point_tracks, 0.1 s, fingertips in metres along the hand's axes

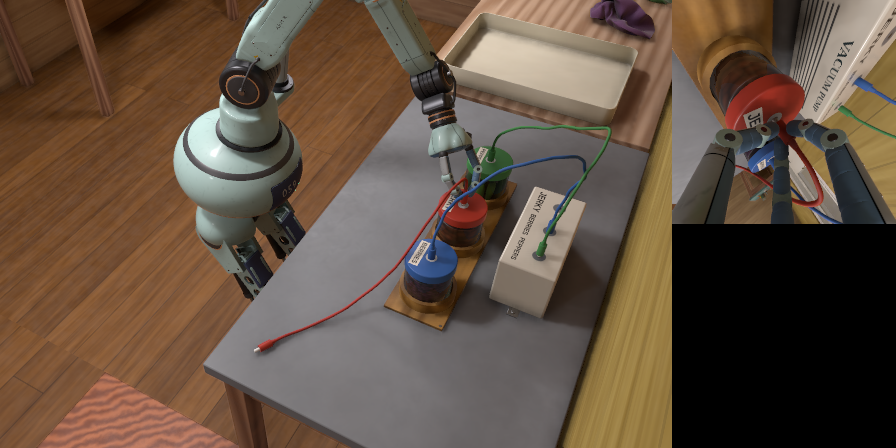R 276 -69 1410, 27 96 1, 35 -9 -93, 12, tips 0 -15 147, 13 4 147, -13 3 147. Base. Camera 1106, 0 -70 -71
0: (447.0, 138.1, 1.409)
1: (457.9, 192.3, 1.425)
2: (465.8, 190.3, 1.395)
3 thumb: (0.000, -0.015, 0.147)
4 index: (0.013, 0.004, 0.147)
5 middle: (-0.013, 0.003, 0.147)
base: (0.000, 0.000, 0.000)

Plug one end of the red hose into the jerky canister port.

0: (448.8, 138.1, 1.402)
1: (459.0, 192.3, 1.421)
2: (464.2, 191.7, 1.402)
3 thumb: (0.000, -0.016, 0.147)
4 index: (-0.001, 0.001, 0.140)
5 middle: (0.002, 0.000, 0.140)
